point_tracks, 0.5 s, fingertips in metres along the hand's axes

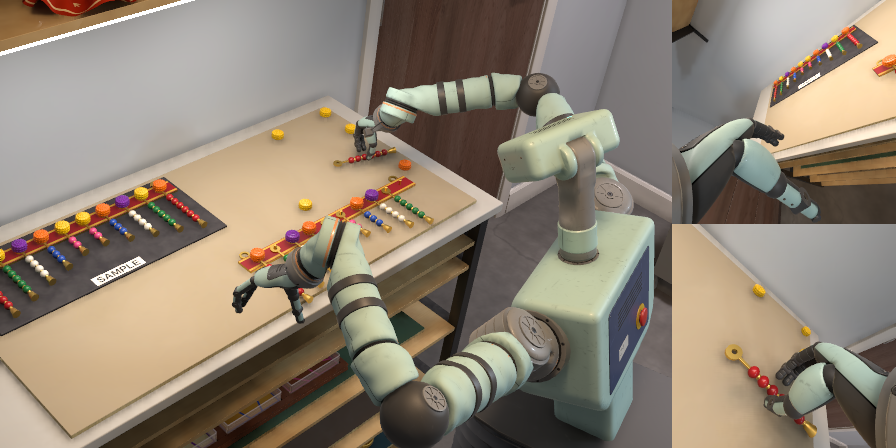R 67 -169 2181, -9 79 61, -48 -57 66, 24, tips 13 21 104, 17 57 105, 3 58 105. L -106 141 1516, -9 79 61, 97 22 -14, 81, tips 13 10 103, 18 -89 104, 3 -90 105. Base. Camera 1227, 9 -79 -61
0: (369.4, 105.8, 2.108)
1: (368.6, 155.3, 2.166)
2: (359.0, 145.5, 2.196)
3 thumb: (0.013, 0.021, 0.104)
4 index: (0.017, 0.057, 0.105)
5 middle: (0.003, 0.058, 0.105)
10: (273.2, 253.1, 1.442)
11: (299.4, 317.2, 1.509)
12: (240.0, 302.7, 1.523)
13 thumb: (0.013, 0.010, 0.103)
14 index: (0.018, -0.089, 0.104)
15 middle: (0.003, -0.090, 0.105)
base: (0.000, 0.000, 0.000)

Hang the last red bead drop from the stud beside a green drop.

0: (368.9, 110.2, 2.115)
1: (366.5, 157.7, 2.179)
2: (360.1, 151.1, 2.198)
3 thumb: (0.013, 0.028, 0.105)
4 index: (0.017, 0.048, 0.105)
5 middle: (0.003, 0.051, 0.105)
10: (273.3, 253.1, 1.442)
11: (299.4, 317.2, 1.508)
12: (240.0, 302.7, 1.523)
